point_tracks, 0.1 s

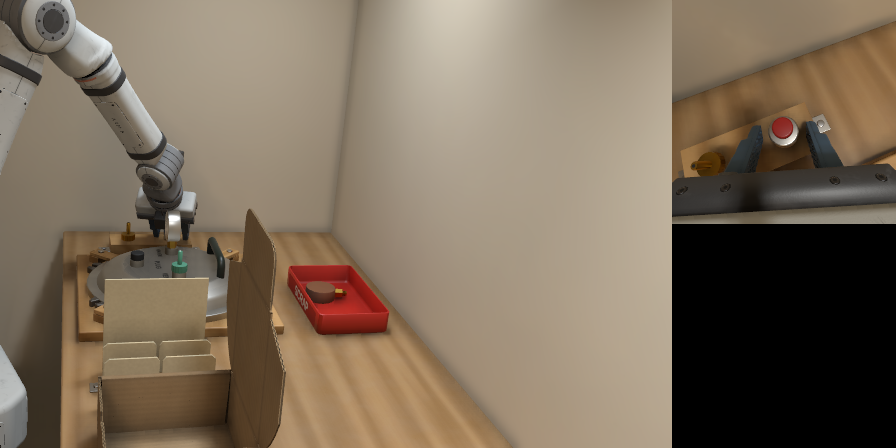R -338 16 1651, -8 54 84, 99 10 3, 48. Camera 615, 11 -94 -31
0: (164.6, 197.6, 1.551)
1: (153.5, 229.2, 1.650)
2: (186.9, 232.6, 1.652)

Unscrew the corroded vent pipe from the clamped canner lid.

0: (164.6, 193.8, 1.547)
1: (153.5, 225.7, 1.646)
2: (187.0, 229.2, 1.648)
